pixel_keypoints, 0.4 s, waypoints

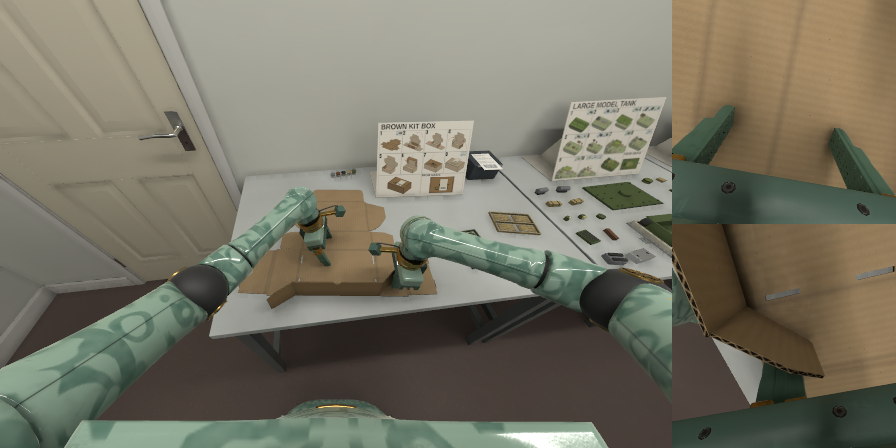R 167 165 624, -6 67 74, 0 -74 67, 0. L -27 78 709, 31 63 71, -3 75 -66, 95. Base. Head 0 49. Camera 1400, 0 -66 -75

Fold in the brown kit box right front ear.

R553529565541580525540568538 L476506517490566512491518519 B500499500 E503500
